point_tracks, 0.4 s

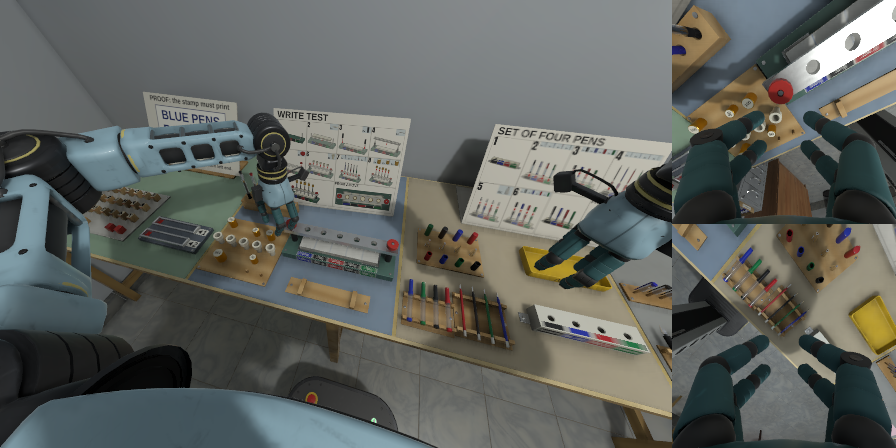R 356 64 351, 0 64 77, 82 -44 36, 30, tips 19 -23 131, 19 23 131, -19 24 131, -19 -23 131. L -146 -6 569, -10 71 70, 66 57 -48, 40, tips 19 28 131, 19 -28 131, -19 -27 131, -19 27 131. Base. Head 15 50. Camera 568, 0 -64 -77
0: (643.2, 211.4, 0.259)
1: (555.0, 271.7, 0.342)
2: (569.5, 255.8, 0.360)
3: (0.019, -0.023, 0.131)
4: (0.019, 0.023, 0.131)
5: (-0.019, 0.024, 0.131)
6: (-0.019, -0.023, 0.131)
10: (272.7, 181.3, 0.484)
11: (283.8, 227.6, 0.554)
12: (271.1, 214.3, 0.583)
13: (0.019, 0.028, 0.131)
14: (0.019, -0.028, 0.131)
15: (-0.019, -0.027, 0.131)
16: (-0.019, 0.027, 0.131)
base: (0.000, 0.000, 0.000)
head: (0.263, 0.871)

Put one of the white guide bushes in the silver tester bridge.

0: (643.2, 211.4, 0.259)
1: (555.0, 271.8, 0.342)
2: (569.6, 255.7, 0.360)
3: (0.019, -0.023, 0.132)
4: (0.019, 0.024, 0.131)
5: (-0.019, 0.023, 0.131)
10: (260.7, 180.2, 0.487)
11: (282.4, 225.2, 0.555)
12: (258.3, 225.9, 0.554)
15: (-0.019, -0.028, 0.131)
head: (0.263, 0.870)
